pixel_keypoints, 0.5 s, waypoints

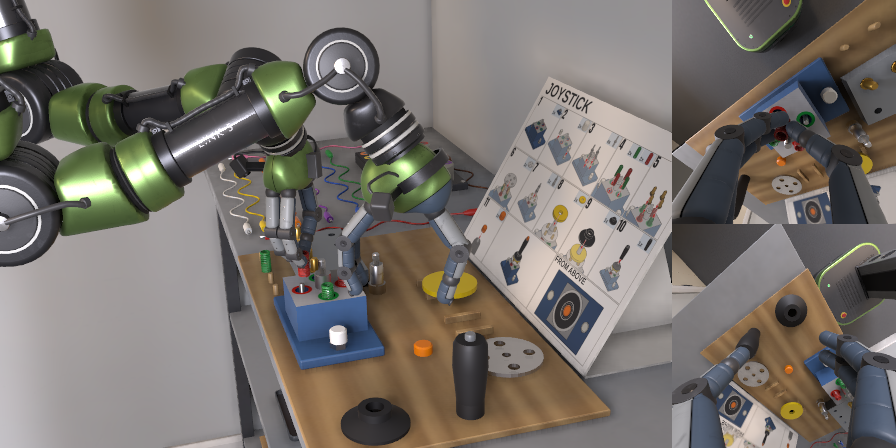R 68 62 959, -2 92 39, -96 -13 26, 76, tips 0 -47 146, 12 46 147, -12 46 147. L -49 36 1200, 8 96 27, 47 -28 84, 3, tips 0 11 145, 12 -4 145, -12 -14 147. Base. Camera 601, -6 -93 -37

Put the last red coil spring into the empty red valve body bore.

R569427500611597499518576501t500500500i500500500m500500500 L455407499466537497459543500t500496498i500500500m500509497 B500500500
